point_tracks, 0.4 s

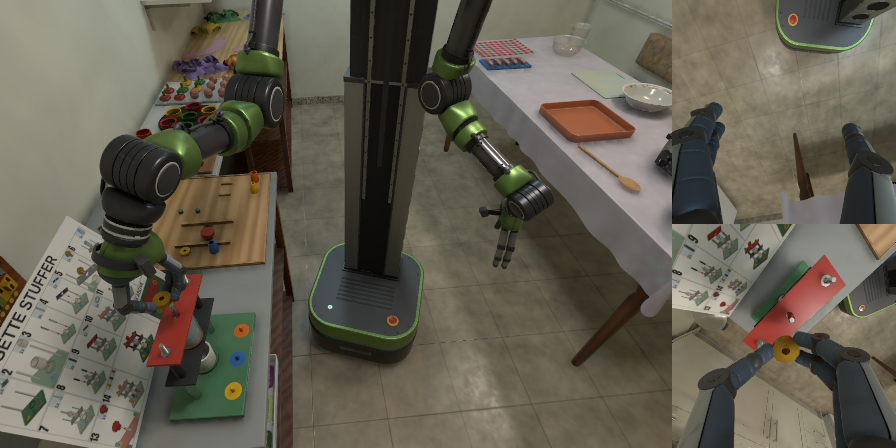R -292 124 610, 2 69 72, 59 -59 55, 19, tips 0 -18 145, 12 18 146, -12 17 146. L 468 55 1052, 1 71 71, 25 -69 68, 126, tips 0 75 145, 12 -74 147, -12 -74 147. Base. Camera 809, -2 -71 -70
0: (127.9, 251.7, 0.523)
1: (148.9, 306.0, 0.599)
2: (168.9, 289.5, 0.620)
3: (0.000, -0.018, 0.145)
4: (0.012, 0.018, 0.146)
5: (-0.012, 0.017, 0.146)
10: (512.1, 211.8, 0.967)
11: (497.1, 224.6, 1.102)
12: (499.7, 261.7, 1.002)
13: (0.000, 0.075, 0.145)
14: (0.012, -0.074, 0.147)
15: (-0.012, -0.074, 0.147)
base: (0.000, 0.000, 0.000)

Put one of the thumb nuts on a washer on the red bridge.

0: (128.1, 241.2, 0.529)
1: (152.5, 293.9, 0.608)
2: (164.8, 284.1, 0.621)
3: (0.000, -0.004, 0.139)
4: (0.012, 0.006, 0.141)
5: (-0.012, 0.005, 0.142)
10: (510.2, 207.8, 0.972)
11: (495.7, 221.6, 1.107)
12: (498.5, 257.8, 1.006)
base: (-0.076, -0.027, -0.006)
